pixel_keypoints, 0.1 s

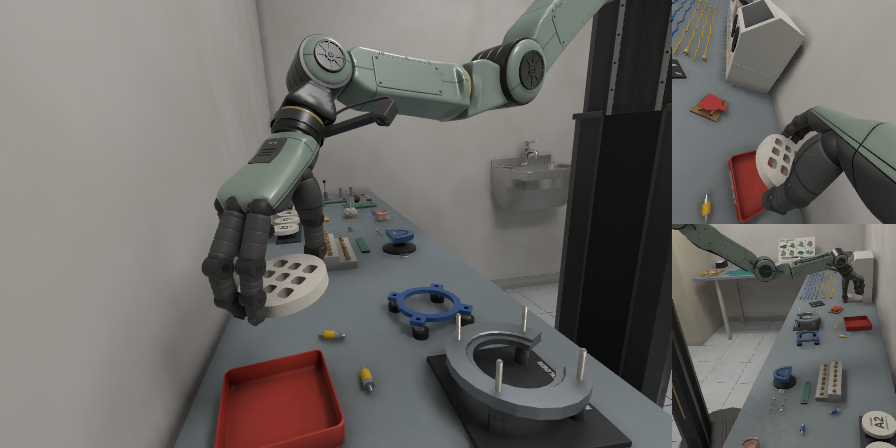R -55 64 352, 8 96 25, -55 25 -80, 90, tips 19 4 149, 31 112 150, 8 113 150, -13 52 68. Camera 317, -8 -96 -25

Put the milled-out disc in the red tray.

R417420498460559486400611515t501516501i499490501m500491500r500500500
